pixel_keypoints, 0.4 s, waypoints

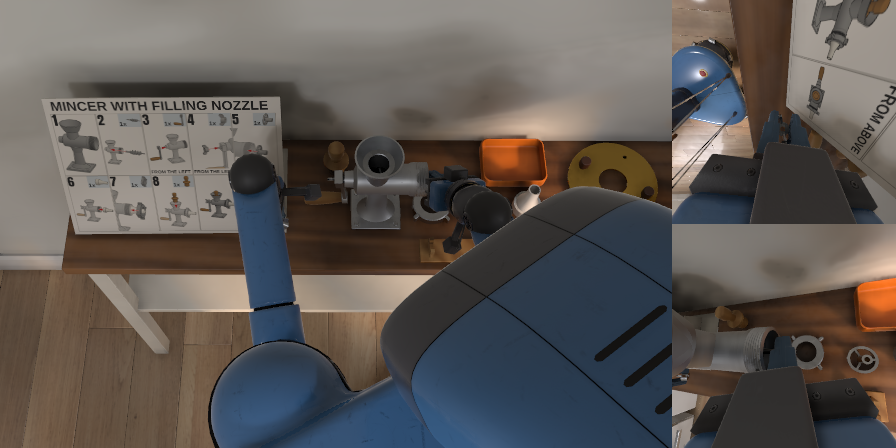R 182 -84 1443, -28 -31 91, 96 -8 27, 0. L -113 -3 1470, 11 34 94, 12 -94 32, 17. Base. Camera 1424, 1 -40 -92

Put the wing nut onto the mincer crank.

R620458500588432500600431501 L422443498466450483464465490
